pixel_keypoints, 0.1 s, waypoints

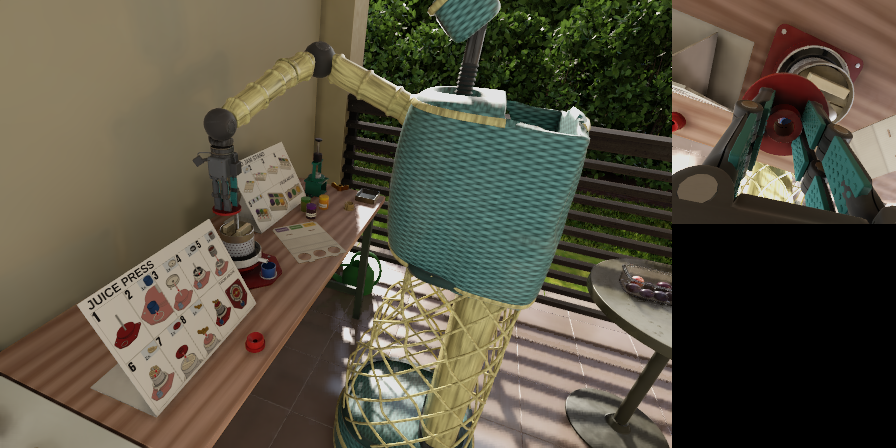R -328 -66 1147, -6 89 46, 27 -43 86, 29. Base. Camera 774, 8 -88 -47

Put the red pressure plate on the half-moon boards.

R380408504379468508386461500 B500500500
